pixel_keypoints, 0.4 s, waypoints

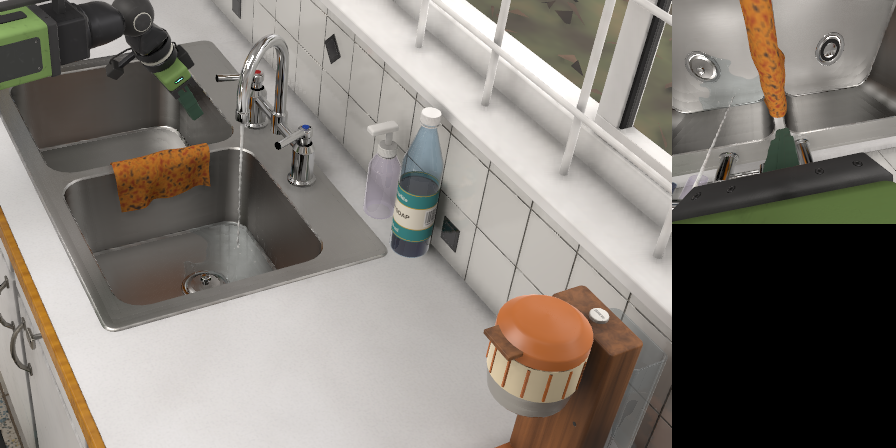R -266 -212 1904, 30 54 78, -55 -57 61, 0. Camera 1283, 9 -79 -61

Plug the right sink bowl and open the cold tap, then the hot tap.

R332229532369294526364288527
